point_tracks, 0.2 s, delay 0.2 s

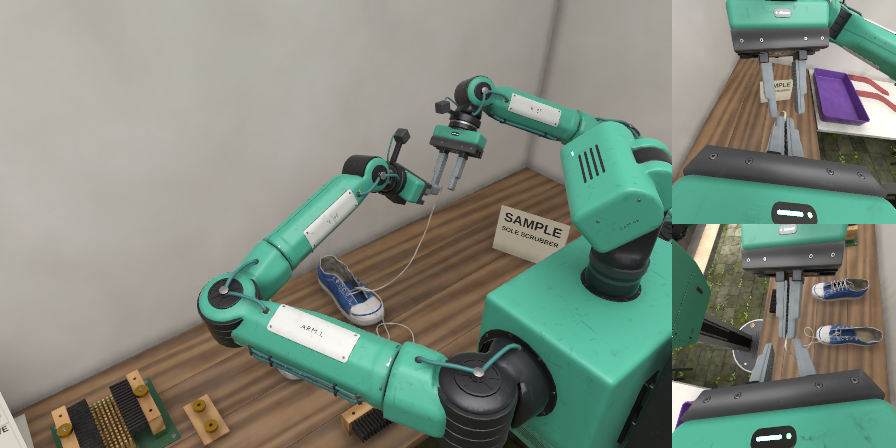R 241 -93 1214, -32 95 2, -76 -27 59, 30. L 213 -78 1203, 75 10 66, 54 48 -69, 2. Base. Camera 1073, -3 -81 -59
0: (460.5, 130.5, 1.212)
1: (452.9, 184.1, 1.200)
2: (433.2, 179.0, 1.229)
10: (394.8, 179.4, 1.124)
11: (434.8, 189.9, 1.195)
12: (428.3, 185.6, 1.210)
base: (0.000, 0.000, 0.000)

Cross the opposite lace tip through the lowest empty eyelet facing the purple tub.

0: (473.7, 137.4, 1.224)
1: (453.8, 185.5, 1.202)
2: (436.1, 177.7, 1.234)
10: (395.4, 179.6, 1.125)
11: (435.0, 190.0, 1.196)
12: (429.0, 186.0, 1.210)
